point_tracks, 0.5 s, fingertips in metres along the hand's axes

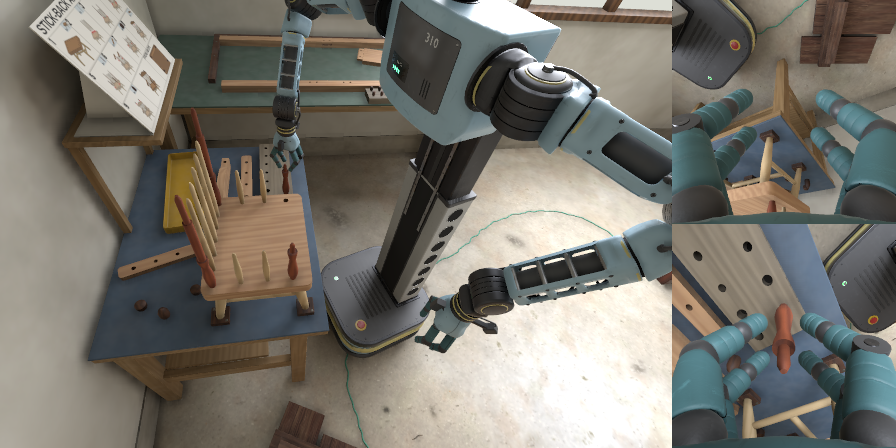R -174 -216 1193, -9 63 77, 94 31 -15, 25, tips 19 -21 131, 19 21 131, -19 21 131, -19 -21 131. L 215 243 773, -28 55 79, -33 71 -62, 50, tips 19 33 131, 19 -33 131, -19 -33 131, -19 33 131. Base. Camera 1595, 9 -63 -77
0: (285.4, 134.3, 1.101)
1: (280.6, 160.6, 1.197)
2: (292.2, 164.2, 1.190)
3 thumb: (0.019, -0.021, 0.131)
4 index: (0.019, 0.021, 0.131)
5 middle: (-0.019, 0.021, 0.131)
6 ring: (-0.019, -0.021, 0.131)
10: (457.5, 310.0, 0.679)
11: (425.5, 342.0, 0.752)
12: (430.4, 314.7, 0.794)
13 thumb: (0.019, 0.033, 0.131)
14 index: (0.019, -0.033, 0.131)
15 middle: (-0.019, -0.033, 0.131)
16 ring: (-0.019, 0.033, 0.131)
base: (0.000, 0.000, 0.000)

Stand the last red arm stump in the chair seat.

0: (285.5, 134.5, 1.101)
1: (282.4, 161.3, 1.196)
2: (290.2, 163.8, 1.192)
3 thumb: (0.019, -0.012, 0.131)
4 index: (0.019, 0.012, 0.131)
5 middle: (-0.019, 0.014, 0.131)
6 ring: (-0.019, -0.014, 0.131)
10: (457.5, 310.0, 0.679)
11: (425.6, 341.9, 0.752)
12: (430.4, 314.6, 0.794)
